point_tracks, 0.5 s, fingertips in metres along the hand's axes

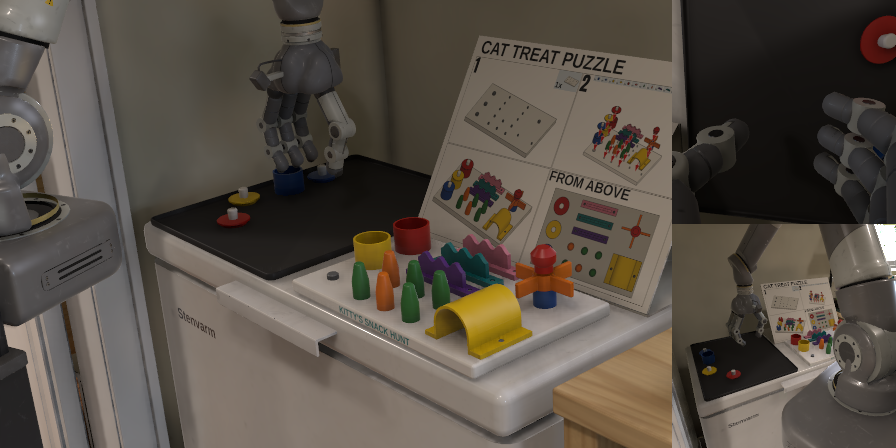R -33 -101 1678, 9 94 34, -69 -19 70, 60, tips 0 -43 176, 30 41 178, 0 41 178, -30 41 178. Base. Camera 591, -9 -93 -35
0: (305.1, 76.8, 1.637)
1: (331.6, 159.3, 1.650)
2: (295.5, 151.5, 1.706)
3 thumb: (0.000, -0.043, 0.176)
4 index: (0.030, 0.041, 0.178)
5 middle: (0.000, 0.041, 0.178)
6 ring: (-0.030, 0.041, 0.178)
base: (0.000, 0.000, 0.000)

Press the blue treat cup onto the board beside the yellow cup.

0: (281.7, 63.1, 1.748)
1: (306.8, 140.4, 1.762)
2: (273.6, 133.4, 1.818)
4 index: (0.030, 0.040, 0.178)
6 ring: (-0.030, 0.041, 0.179)
